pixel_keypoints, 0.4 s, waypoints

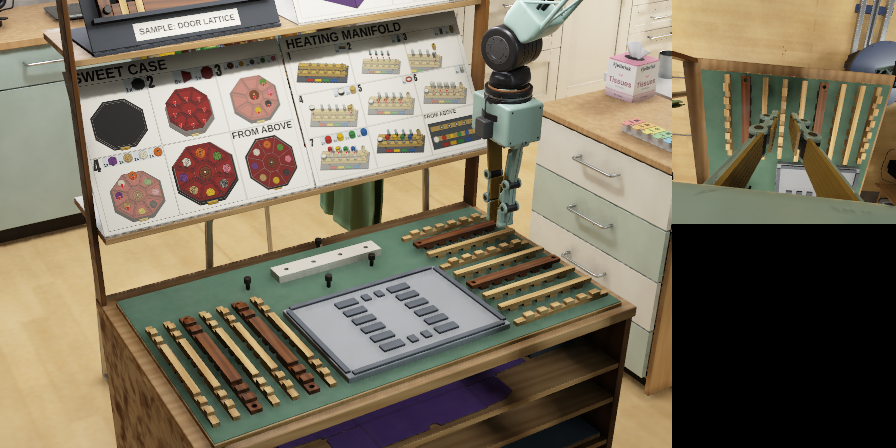R 326 -25 1911, 1 89 45, 44 40 -80, 22. Base. Camera 950, 0 -89 -45

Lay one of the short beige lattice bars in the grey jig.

R661412503651488503663501504 B500500500
